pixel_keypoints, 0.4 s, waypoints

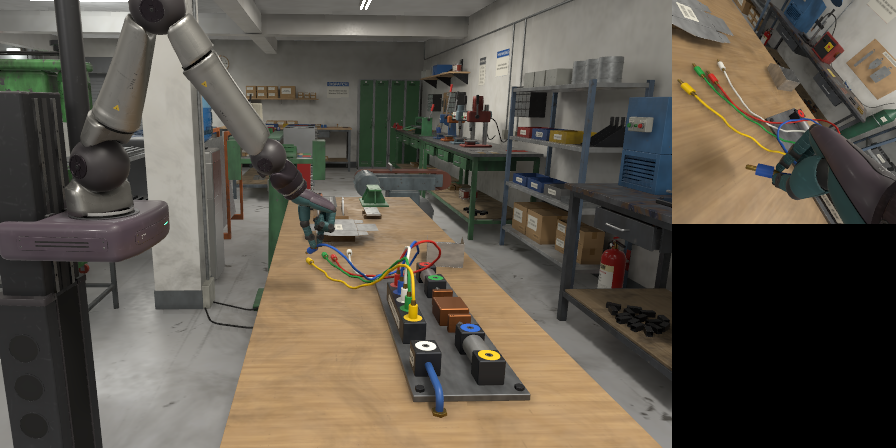R -43 41 1213, 5 98 20, 87 -14 47, 0, tips 15 35 125, 16 52 126, 7 44 66, -10 42 60, -21 41 54. Base. Camera 450, 1 -97 -22

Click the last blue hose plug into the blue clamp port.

R487439425493524405502521406t500511497i501493498m500500500r500500500l501500500 B500500500
